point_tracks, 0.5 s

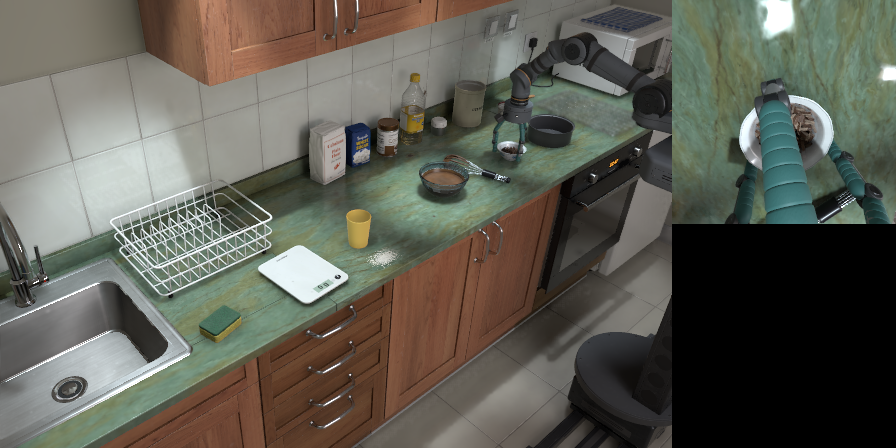R 661 -273 2384, 1 83 56, 95 17 -26, 105. Base. Camera 2041, 0 -83 -56
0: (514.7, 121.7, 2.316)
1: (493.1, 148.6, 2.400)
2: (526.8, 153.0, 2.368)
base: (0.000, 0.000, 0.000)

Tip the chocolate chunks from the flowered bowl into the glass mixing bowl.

0: (515.1, 107.2, 2.275)
1: (495.0, 135.3, 2.356)
2: (525.3, 139.2, 2.328)
